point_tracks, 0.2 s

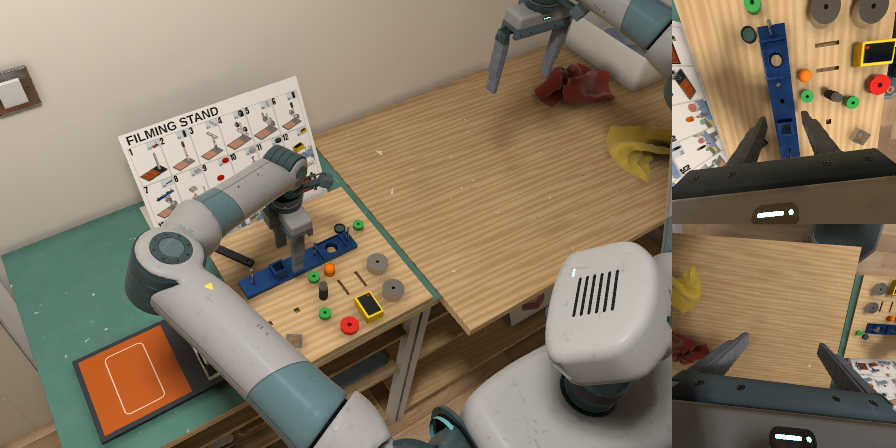R 386 -309 1284, -2 65 76, -90 33 -30, 128. L -101 64 1313, -2 64 77, 53 66 -54, 64. Camera 1123, 2 -64 -76
0: (533.5, 25.4, 1.192)
1: (546.2, 67.5, 1.306)
2: (489.5, 85.5, 1.261)
10: (285.9, 216.4, 1.221)
11: (297.8, 266.3, 1.290)
12: (278.9, 239.6, 1.336)

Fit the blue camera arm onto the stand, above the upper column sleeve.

0: (533.4, 25.4, 1.192)
1: (546.1, 67.4, 1.306)
2: (489.5, 85.6, 1.261)
10: (286.0, 222.1, 1.234)
11: (297.7, 271.2, 1.303)
12: (279.0, 244.6, 1.348)
